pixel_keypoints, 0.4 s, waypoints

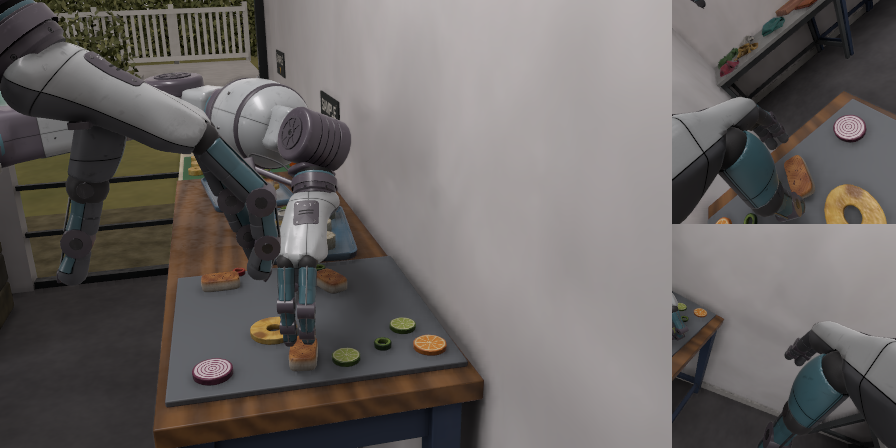R -132 26 502, 5 94 33, 99 -7 7, 119, tips 21 -14 152, 30 130 154, 6 130 155. L -49 126 904, 2 94 33, 1 -33 94, 82, tips 22 -7 153, 34 -110 155, 9 -109 154. Camera 496, -3 -94 -33

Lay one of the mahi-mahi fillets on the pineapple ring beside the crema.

R307316500t500500500i500500500 L461516501467610503463663498t500500500i500500500m500500500
